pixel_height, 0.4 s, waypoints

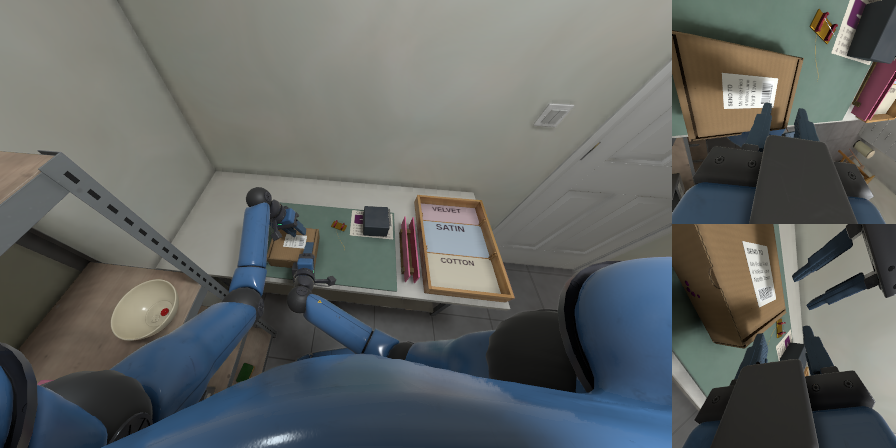R -97 747 396, 3 41 91, 0 -91 41, 52. L -145 727 472, 42 91 5, 91 -42 -9, 35. Base. Head -7 55. Camera 895, 0 82 57, 100 0 0

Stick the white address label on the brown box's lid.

R316251172501500500507 L293226206500500500526 B500500500 E500500
